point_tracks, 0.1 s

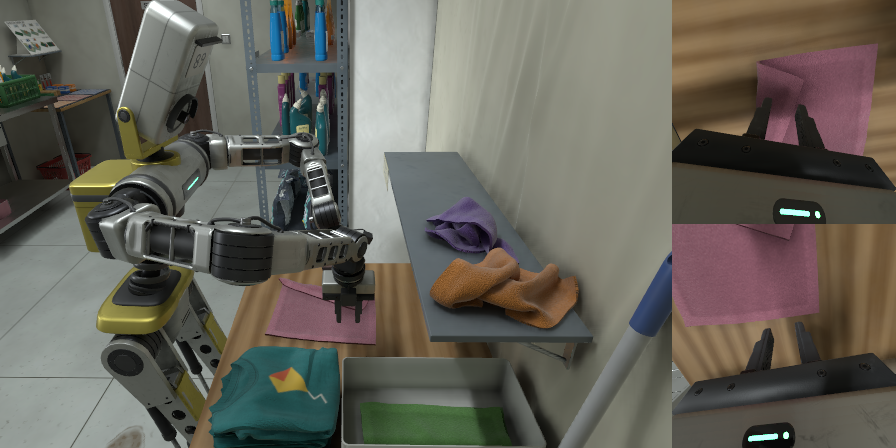R 28 210 1017, 1 81 58, 100 0 -2, 31. L 31 163 1168, 26 89 38, -41 46 -79, 34. Base. Camera 1559, -1 -89 -45
0: (347.5, 276.0, 0.947)
1: (336.0, 315.2, 1.017)
2: (358.5, 315.4, 1.016)
10: (335.0, 245.7, 1.122)
11: (343.0, 291.5, 1.147)
12: (350.9, 279.7, 1.189)
base: (0.000, 0.000, 0.000)

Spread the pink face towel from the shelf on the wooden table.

0: (349.9, 278.4, 0.941)
1: (338.5, 316.9, 1.014)
2: (361.1, 316.9, 1.012)
10: (339.5, 252.8, 1.120)
11: (346.9, 298.8, 1.144)
12: (356.0, 287.0, 1.185)
